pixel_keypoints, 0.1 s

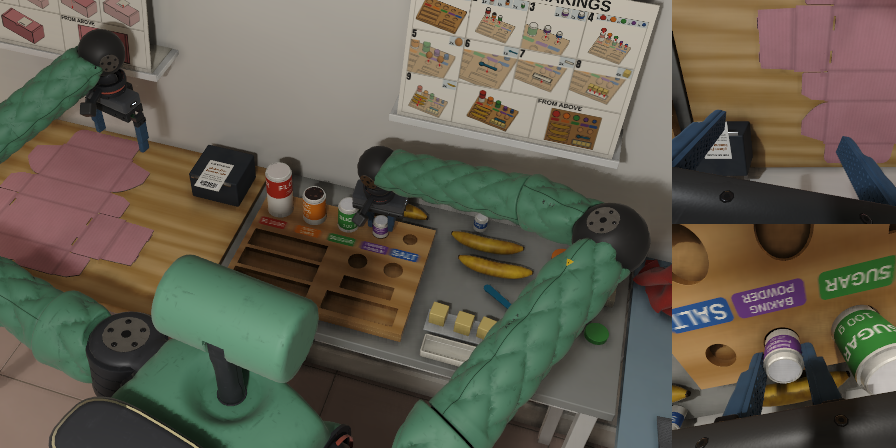R 100 -2 1783, 6 53 85, -95 -23 21, 34. L -452 -187 1700, -1 68 73, -85 -39 35, 110. Camera 1359, 1 -68 -73

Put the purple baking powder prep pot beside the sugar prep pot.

R543456504549502506539500501 L275298500
